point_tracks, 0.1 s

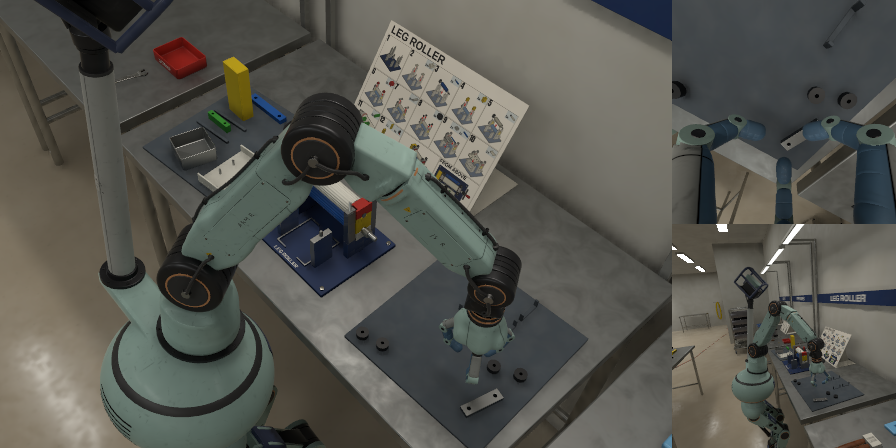R 247 246 1287, 0 65 76, 75 50 -43, 44, tips 0 -30 133, 26 15 133, -26 15 132. Base. Camera 2076, 0 -66 -75
0: (480.7, 322.2, 1.196)
1: (455.9, 348.2, 1.300)
2: (485.4, 368.6, 1.273)
3: (0.000, -0.030, 0.133)
4: (0.026, 0.015, 0.133)
5: (-0.026, 0.015, 0.132)
base: (0.000, 0.000, 0.000)

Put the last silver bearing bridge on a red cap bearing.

0: (493.2, 350.1, 1.185)
1: (470.8, 371.7, 1.293)
2: (494.0, 398.8, 1.257)
4: (0.026, 0.015, 0.132)
